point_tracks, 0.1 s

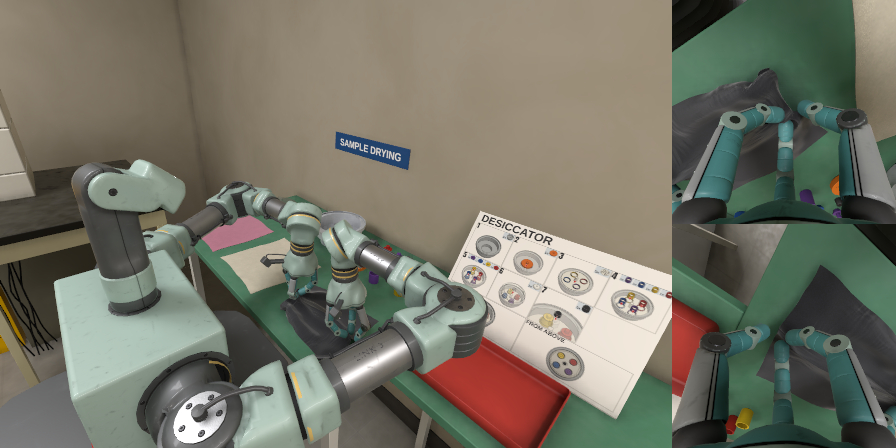R 32 259 790, 7 94 34, -69 -20 70, 13, tips 0 -27 147, 11 4 143, -4 -1 142. L -107 192 918, -13 84 52, -68 -46 58, 14, tips 0 26 147, 9 -3 142, -8 -2 142. Base. Camera 616, 3 -90 -44
0: (345.1, 287.2, 0.749)
1: (353.1, 333.5, 0.778)
2: (343.3, 327.6, 0.801)
3: (0.000, -0.027, 0.147)
4: (0.011, 0.004, 0.143)
5: (-0.004, -0.001, 0.142)
10: (299.9, 257.8, 0.855)
11: (293.1, 288.1, 0.928)
12: (300.4, 295.1, 0.908)
13: (0.000, 0.026, 0.147)
14: (0.009, -0.003, 0.142)
15: (-0.008, -0.002, 0.142)
base: (0.000, 0.000, 0.000)

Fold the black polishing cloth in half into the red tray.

0: (345.3, 284.7, 0.746)
1: (351.4, 330.1, 0.780)
2: (345.4, 326.6, 0.794)
4: (0.005, 0.003, 0.140)
5: (0.004, -0.002, 0.138)
10: (299.9, 255.6, 0.853)
11: (294.5, 287.6, 0.921)
12: (298.9, 291.7, 0.909)
14: (0.002, -0.001, 0.139)
15: (-0.001, -0.001, 0.139)
